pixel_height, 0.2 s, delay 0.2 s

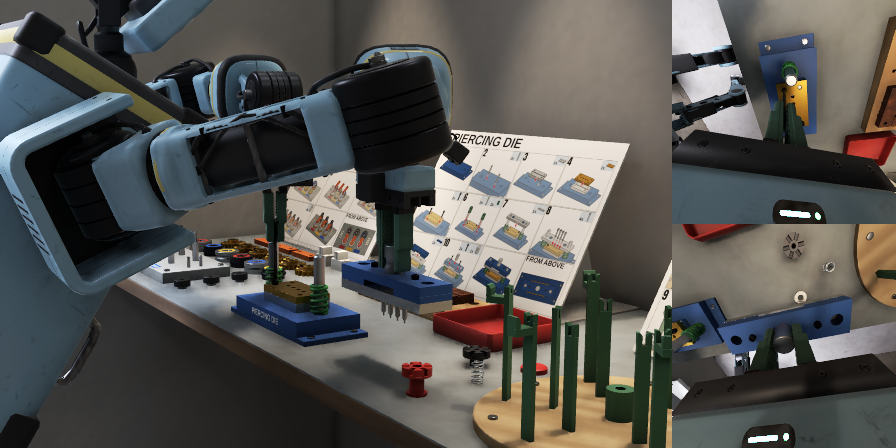R 73 242 1268, 1 100 0, 51 0 -86, 24. L -93 250 1528, 0 100 0, 99 0 15, 4. Base. Camera 384, 0 15 99, 100 0 0

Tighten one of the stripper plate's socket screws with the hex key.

R393253149500500500476 L275232135500390500496 B500500500
